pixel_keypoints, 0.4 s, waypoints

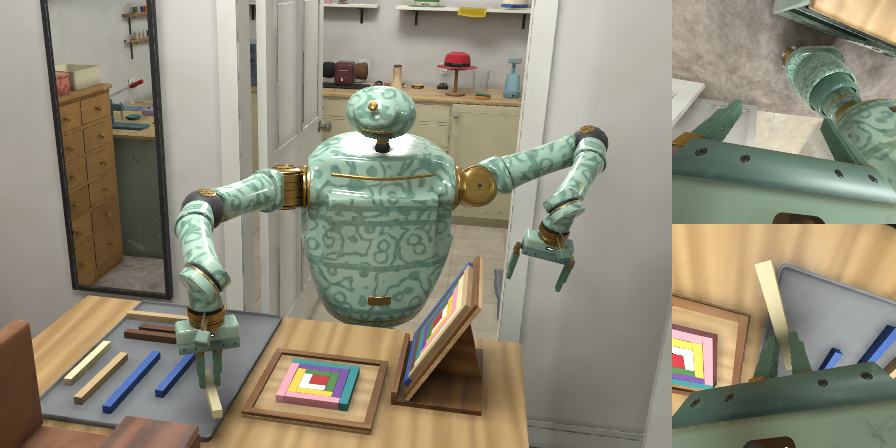R -239 294 1354, -2 94 33, -95 9 -30, 16. L 481 135 1739, -18 83 52, -97 -25 7, 110. Base. Camera 806, 2 -94 -33

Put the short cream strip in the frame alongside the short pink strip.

R371645500381728499366731501 L712520500670571499722591499 B509443584
